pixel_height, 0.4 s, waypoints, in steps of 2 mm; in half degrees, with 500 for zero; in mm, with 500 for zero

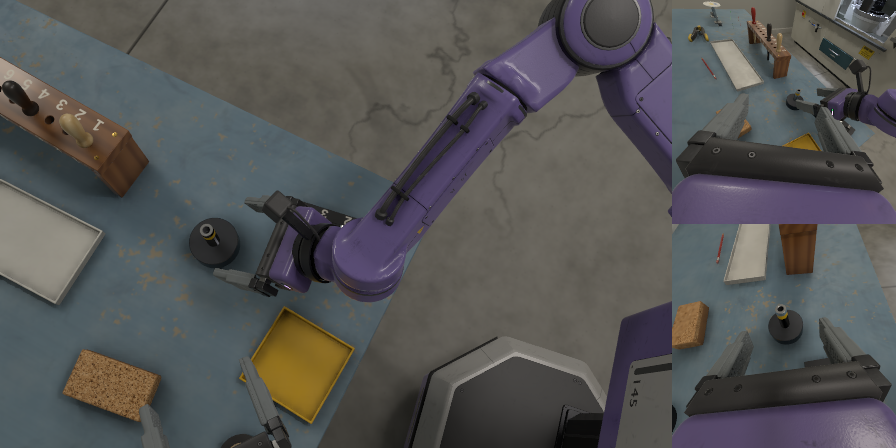R -121 764 224, -76 58 28, 34 0 94, 94. L -131 618 20, -41 40 82, 90 2 44, 94. Camera 1700, 0 95 31, 100 0 0

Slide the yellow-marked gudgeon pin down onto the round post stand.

R257237490487500466500 L201396541
